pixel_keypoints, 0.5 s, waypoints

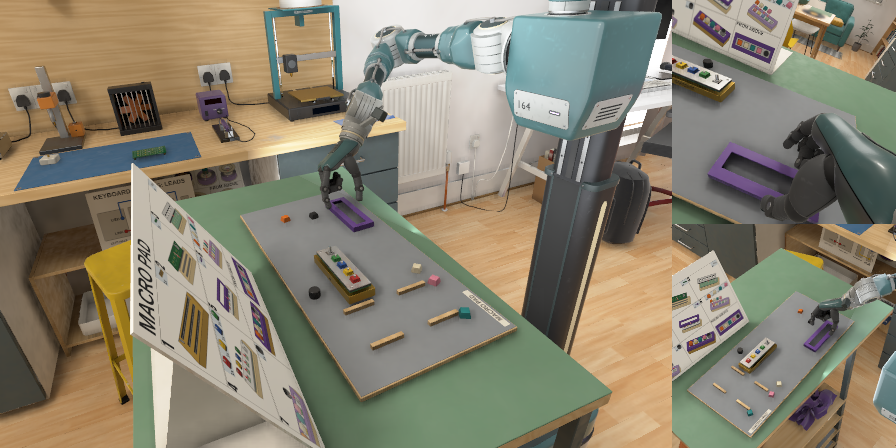R 18 -57 1021, 20 97 15, -90 24 -37, 42, tips 15 8 124, 15 87 125, 6 44 74, -10 40 66, -21 39 60. Base. Camera 501, -6 -87 -49

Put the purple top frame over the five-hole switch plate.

R497391508518462507498471510t500500500i500500500m500500500r500500500l500500500 B500500500
